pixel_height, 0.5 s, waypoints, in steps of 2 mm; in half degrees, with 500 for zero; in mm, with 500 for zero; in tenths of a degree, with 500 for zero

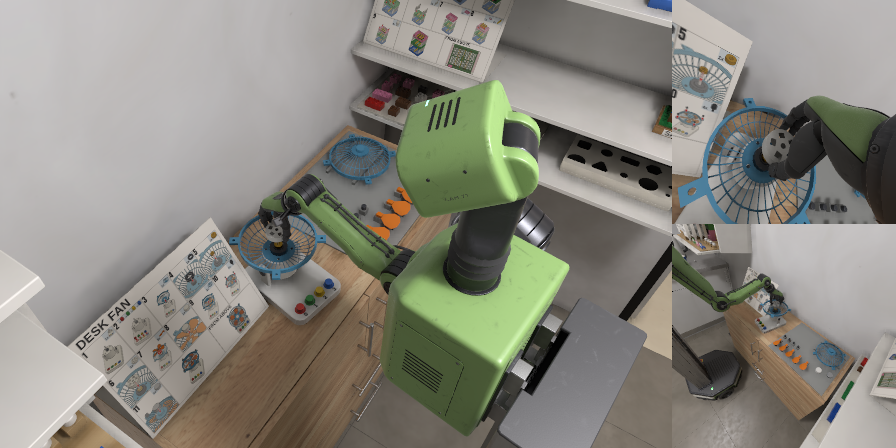R -141 1042 916, -1 100 -1, -66 0 75, 52, tips 15 13 124, 24 80 125, 6 79 125, -10 42 56. Base. Camera 2041, 1 74 67, 100 -1 0

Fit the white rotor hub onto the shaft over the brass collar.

R276231495500500500485t501514498i499492499m500493498r500500501 B500500500
